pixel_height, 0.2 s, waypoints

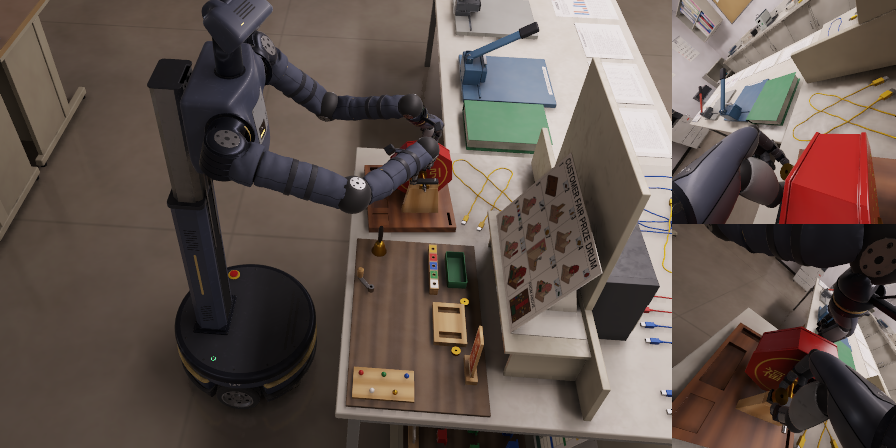R 268 1359 1497, 0 100 0, 11 0 99, 11, tips 15 28 125, 15 63 126, 6 43 74, -10 40 66, -21 39 59. L 332 1357 1647, -1 100 0, -76 0 -65, 10, tips 15 -28 125, 15 -63 127, 6 -43 74, -10 -40 66, -21 -39 59. Base. Camera 1535, 1 73 69, 100 -2 0

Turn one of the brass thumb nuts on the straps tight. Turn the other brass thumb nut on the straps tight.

R414176176500509500489t500509497i502490497m500500497r500500498l500500498 L429144177500509500490t500491497i501510496m500500498r500500498l501500498 B500500500
